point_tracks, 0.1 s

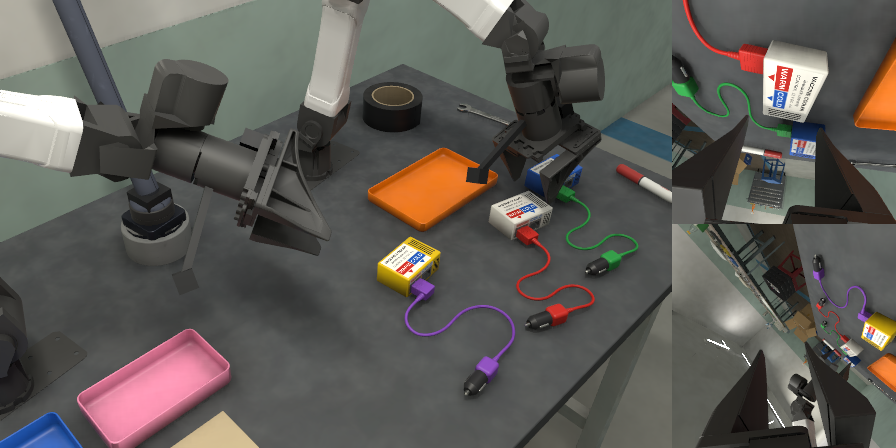R -23 17 734, 93 34 12, -25 36 90, 45. L 302 -59 1047, 40 61 68, -47 -50 73, 75. Camera 672, 1 -78 -62
0: (208.0, 200.8, 0.719)
1: (320.9, 228.6, 0.705)
2: (307.6, 248.9, 0.763)
10: (513.2, 129.8, 0.966)
11: (510.5, 171.2, 1.082)
12: (552.6, 199.2, 1.013)

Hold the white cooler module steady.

0: (208.0, 200.7, 0.719)
1: (320.9, 228.7, 0.705)
2: (307.6, 248.8, 0.763)
10: (518.4, 142.9, 0.983)
11: (510.3, 181.4, 1.102)
12: (552.9, 210.8, 1.036)
